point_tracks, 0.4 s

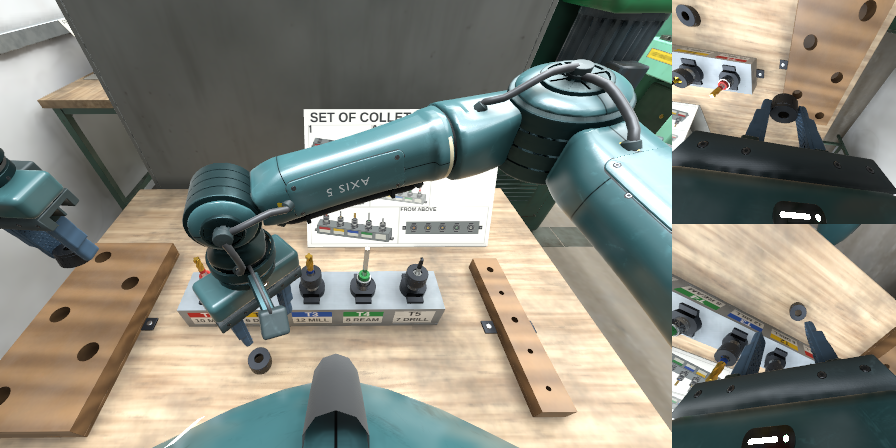R -98 135 398, 0 72 69, -72 49 -50, 56. L -355 33 378, 1 62 79, -100 -5 5, 35. Base. Head 0 44. Camera 502, 0 -72 -69
0: (245.9, 266.1, 0.315)
1: (286.7, 301.8, 0.417)
2: (241.0, 337.5, 0.379)
10: (-21.5, 181.9, 0.283)
11: (49.3, 246.7, 0.379)
12: (88.5, 248.8, 0.376)
base: (0.000, 0.000, 0.000)
head: (0.000, 0.767)

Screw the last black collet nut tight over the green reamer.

0: (233.0, 304.9, 0.350)
1: (270.3, 326.2, 0.456)
2: (233.5, 367.9, 0.410)
10: (-21.8, 181.7, 0.283)
11: (53.1, 246.8, 0.379)
12: (84.5, 248.6, 0.376)
